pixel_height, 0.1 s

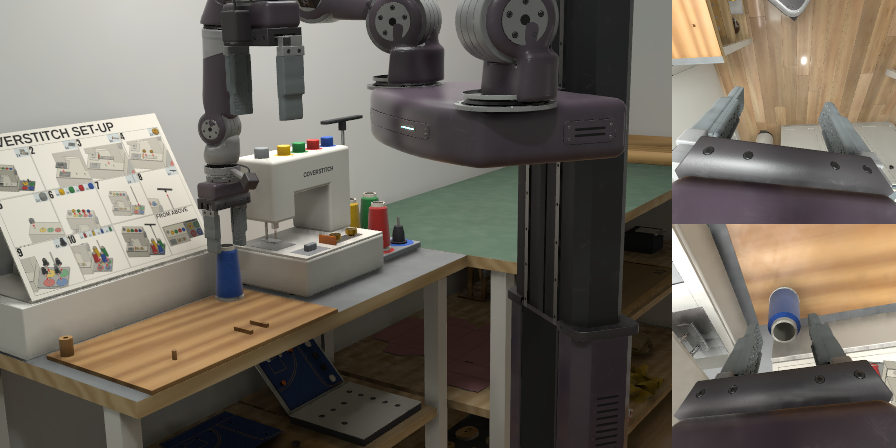R -223 419 1680, 0 100 0, -61 0 -79, 58. L -88 105 1089, 0 100 0, 63 0 -78, 94. Base. Camera 537, -1 23 97, 100 3 0

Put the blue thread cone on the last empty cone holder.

R226250103500500500500 L264106432 B500500500
